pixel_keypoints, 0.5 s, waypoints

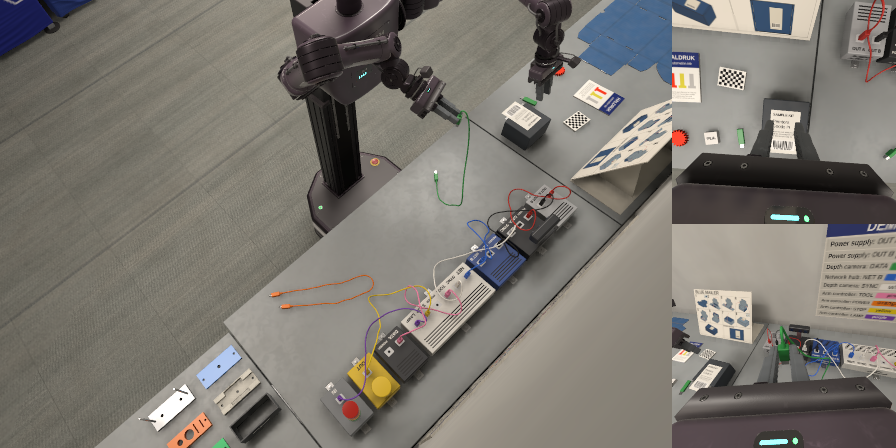R 337 -303 1310, 83 55 9, -49 80 -35, 15. L 682 -428 1528, 27 60 76, -74 63 -24, 29. Base. Camera 1438, -10 -46 -88

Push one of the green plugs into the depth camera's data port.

R609375600640409593636416598 L708258500 B500500500
